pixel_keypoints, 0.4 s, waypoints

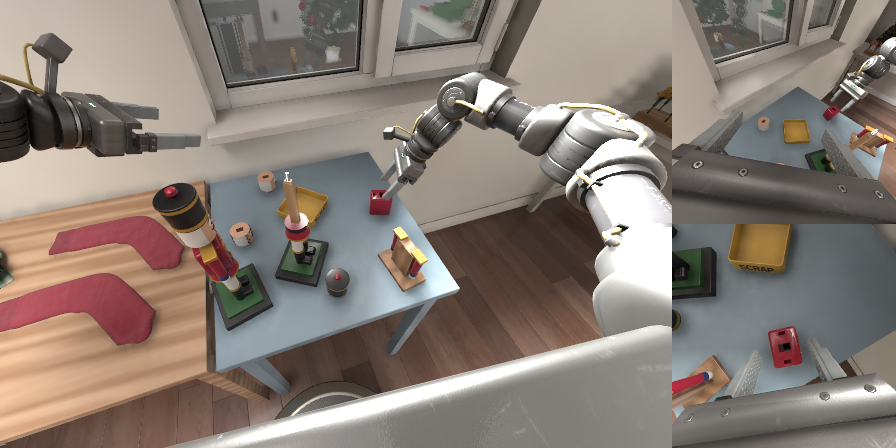R 144 -107 738, -44 55 71, 4 -78 63, 65. L -289 -171 455, 49 -27 83, 80 51 -31, 110. Base. Camera 609, 0 -63 -78

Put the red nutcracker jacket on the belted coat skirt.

R569413543545470543543443533 L247347499 B500500500
